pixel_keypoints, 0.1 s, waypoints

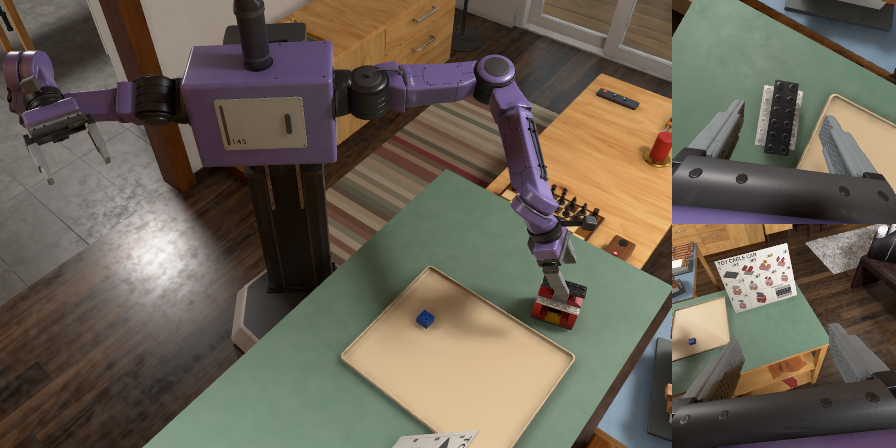R -473 -107 1101, 50 85 -15, -82 41 -41, 94. L 512 111 1344, 49 72 48, -42 69 -59, 84. Camera 2033, -5 -67 -74

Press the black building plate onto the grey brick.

R215332500 L691495496710581486721525491
